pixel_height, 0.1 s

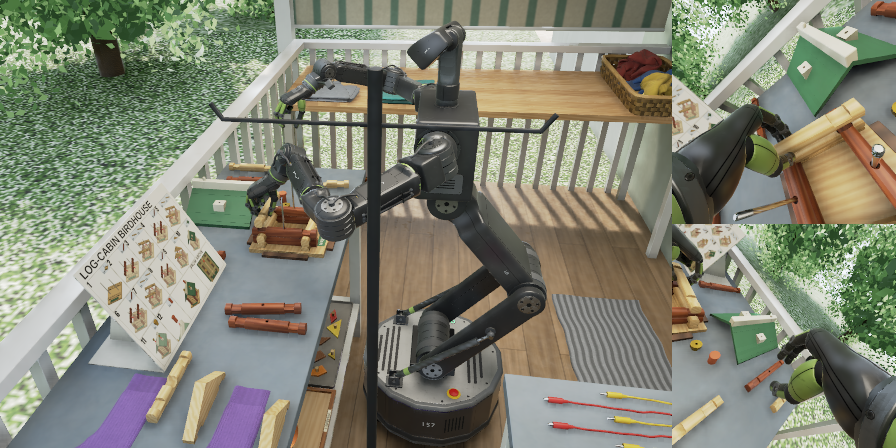R -182 708 1812, -22 97 -11, -89 -24 -39, 36, tips 15 21 125, 24 72 125, 7 73 125, -10 41 66, -21 39 60. L -240 837 1429, 0 100 0, 99 0 -17, 18, tips 15 -30 124, 24 -63 125, 7 -64 125, -10 -43 56, -22 -41 51. Base. Camera 942, -1 53 85, 100 3 0

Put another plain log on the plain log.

R288123234500500500501i500500500m500500500r500500499l500500500 L263211104496498501485t502476491i498511496m499511495r500500500l501500500 B500500500
